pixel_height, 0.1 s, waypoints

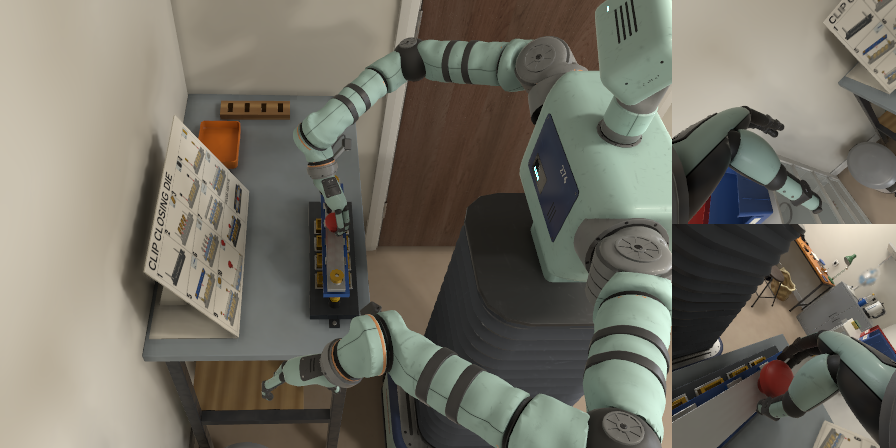R 52 1045 825, 0 100 -1, 40 0 -92, 50, tips 12 8 105, 20 70 105, 5 71 106. L -5 871 360, 0 100 0, 100 0 3, 81, tips 13 10 103, 18 -89 104, 3 -90 105. Base. Camera 1195, 4 79 61, 100 -5 0

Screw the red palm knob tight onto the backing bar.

R334219151500449500501t500500500i500500500m500500500 L302388323 B500500500
